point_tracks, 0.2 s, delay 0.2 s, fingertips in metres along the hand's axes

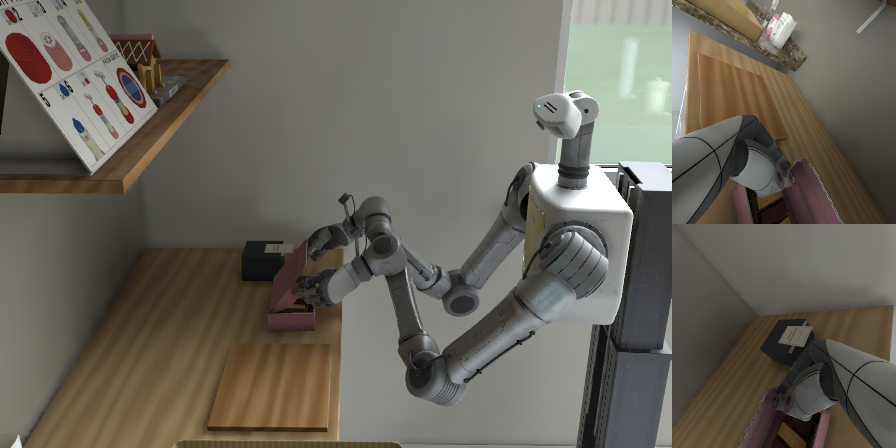R -96 88 2019, -73 61 -29, -37 0 93, 0, tips 17 43 135, 17 61 136, 7 48 68, -11 46 61. L -89 159 1846, -82 16 56, 36 -61 70, 0, tips 17 -42 135, 17 -61 136, 7 -48 68, -12 -47 61. Base. Camera 1784, -1 -93 -37
0: (332.1, 228.2, 2.054)
1: (300.2, 256.1, 2.010)
2: (297.8, 255.8, 2.029)
3 thumb: (0.017, 0.043, 0.135)
4 index: (0.017, 0.061, 0.136)
5 middle: (0.007, 0.048, 0.068)
6 ring: (-0.011, 0.046, 0.061)
10: (338.7, 282.6, 1.780)
11: (300.0, 285.6, 1.853)
12: (296.7, 291.1, 1.839)
13 thumb: (0.017, -0.042, 0.135)
14 index: (0.017, -0.061, 0.136)
15 middle: (0.007, -0.048, 0.068)
16 ring: (-0.012, -0.047, 0.061)
base: (0.000, 0.000, 0.000)

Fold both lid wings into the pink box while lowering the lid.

0: (340.7, 239.1, 2.049)
1: (305.6, 265.7, 2.021)
2: (303.7, 264.2, 2.040)
3 thumb: (0.021, 0.050, 0.132)
4 index: (0.018, 0.052, 0.133)
5 middle: (0.007, 0.048, 0.070)
6 ring: (-0.011, 0.046, 0.062)
10: (345.0, 301.0, 1.785)
11: (306.3, 296.4, 1.861)
12: (302.1, 301.3, 1.847)
13 thumb: (0.021, -0.050, 0.132)
14 index: (0.018, -0.051, 0.133)
15 middle: (0.007, -0.048, 0.069)
16 ring: (-0.012, -0.046, 0.062)
